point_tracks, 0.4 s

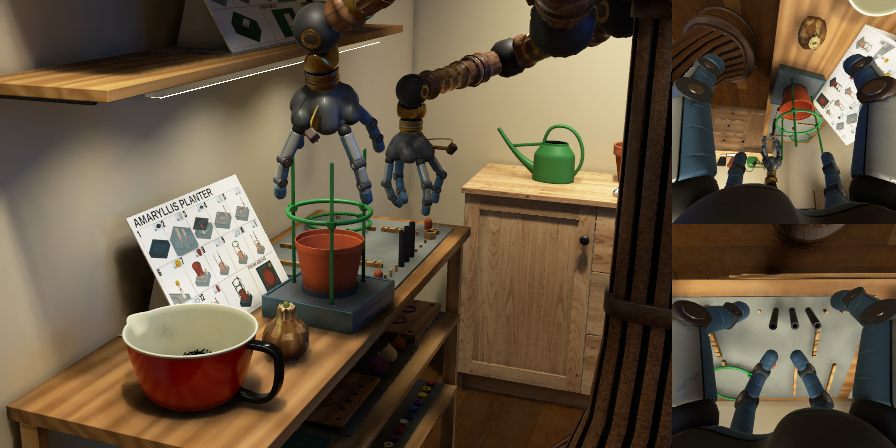R 188 -62 2310, 0 96 29, -93 11 -36, 82, tips 0 -74 179, 92 0 179, 0 27 179, -27 0 179. L -10 -105 1651, 7 77 64, -82 41 -40, 195, tips 0 110 179, 110 0 179, 0 -110 179, -110 0 179. Base. Camera 775, 0 -96 -29
0: (409.2, 153.2, 2.275)
1: (425.5, 196.9, 2.328)
2: (390.1, 200.7, 2.291)
3: (0.000, -0.074, 0.179)
4: (0.092, 0.000, 0.179)
5: (0.000, 0.027, 0.179)
6: (-0.027, 0.000, 0.179)
10: (324.5, 110.7, 1.575)
11: (280.4, 189.0, 1.608)
12: (376.6, 144.1, 1.695)
13: (0.000, 0.110, 0.179)
14: (0.110, 0.000, 0.179)
15: (0.000, -0.110, 0.179)
16: (-0.110, 0.000, 0.179)
base: (0.000, 0.000, 0.000)

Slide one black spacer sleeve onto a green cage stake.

0: (412.1, 166.2, 2.303)
1: (424.9, 209.4, 2.353)
2: (396.5, 212.8, 2.322)
3: (0.000, -0.054, 0.179)
4: (0.073, 0.000, 0.179)
6: (-0.026, 0.000, 0.179)
10: (324.3, 111.0, 1.575)
11: (280.2, 189.2, 1.608)
12: (376.4, 144.4, 1.694)
13: (0.000, 0.109, 0.179)
15: (0.000, -0.109, 0.179)
